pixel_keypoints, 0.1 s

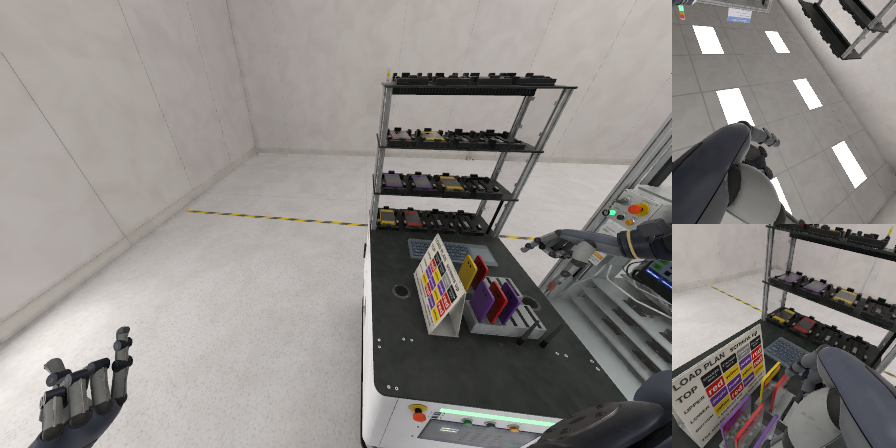R 523 97 568, -48 72 50, -15 -63 76, 59, tips 16 -4 125, 15 97 126, 6 44 74, -10 40 66, -21 39 59. L -351 181 318, -39 -87 30, -90 42 7, 72, tips 15 12 123, 15 -106 123, 6 -44 74, -10 -41 66, -22 -39 59. Base. Head -20 34. Camera 680, 0 -82 -57

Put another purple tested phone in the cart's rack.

R754518541720584518693548535t500500500i500500500m500500499r500500500l500500499 L259835500228705499279670500i500500500m500499499r500500500l500500500 B500500500
